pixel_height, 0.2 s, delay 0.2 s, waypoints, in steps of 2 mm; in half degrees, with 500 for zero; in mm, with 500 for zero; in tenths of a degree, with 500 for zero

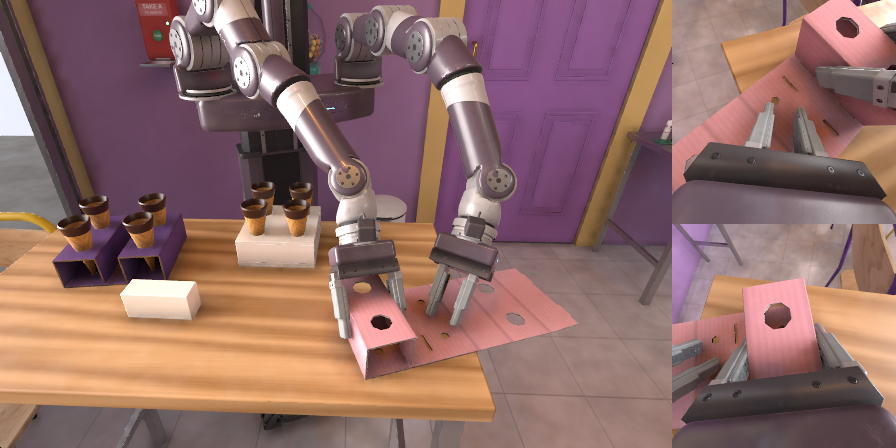R 54 425 429, 14 76 -63, -96 -5 -27, 77. L 170 436 466, -37 76 -54, -82 0 57, 30. Base. Camera 1307, 0 50 86, 100 0 0

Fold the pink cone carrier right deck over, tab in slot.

R371327438499499499513 L441315432502501499501 B500500500
